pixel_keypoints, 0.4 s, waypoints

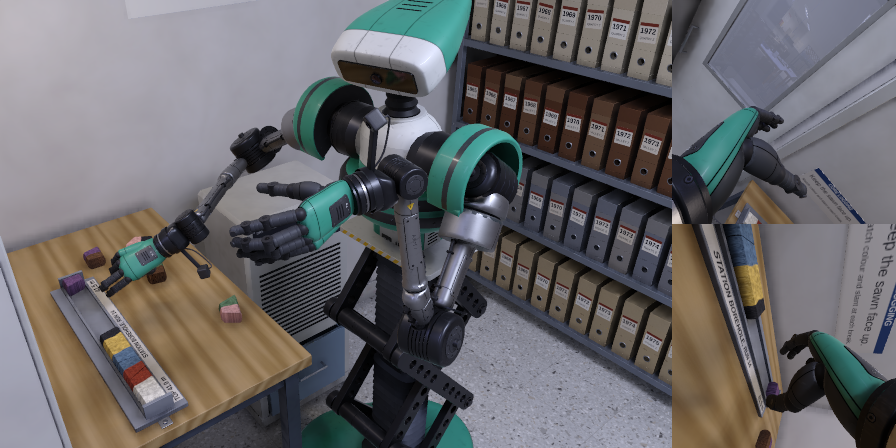R -496 138 1415, -62 44 65, -57 32 -76, 68, tips 15 5 124, 24 88 126, 6 88 125, -10 40 66, -21 39 60. L -115 -19 834, -97 1 23, 18 -57 80, 96, tips 15 12 123, 21 -106 124, 4 -106 125, -13 -107 122, -28 -104 102. Base. Camera 924, -1 -86 -51

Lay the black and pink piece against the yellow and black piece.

R331502621313531601294554594t500500500i500500500m500500500r500500499l500500500 L501476500428445500403516500 B500500500
